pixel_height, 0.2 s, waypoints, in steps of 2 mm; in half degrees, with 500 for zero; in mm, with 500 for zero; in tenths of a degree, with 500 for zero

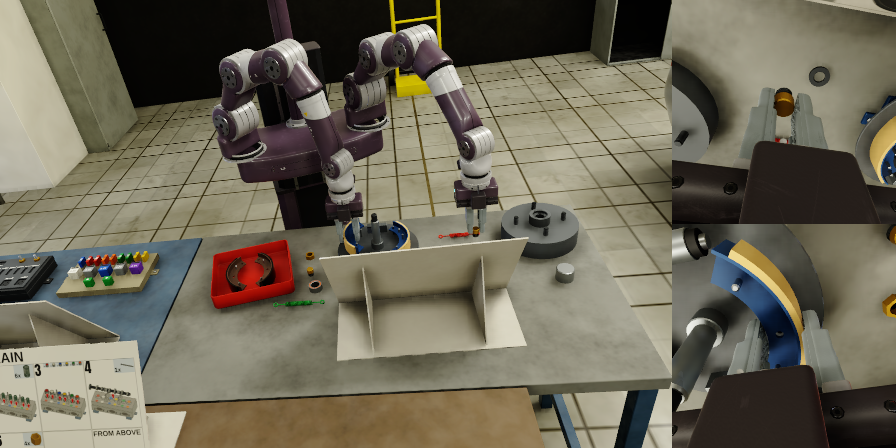R -84 820 1177, 0 100 0, -100 0 5, 31. L 234 761 1070, 0 100 0, -100 0 6, 17. Base. Camera 1773, -8 55 83, 99 15 0

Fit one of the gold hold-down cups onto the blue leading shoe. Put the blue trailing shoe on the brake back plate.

R349238472500499501490 L475225506500500499483 B500500500
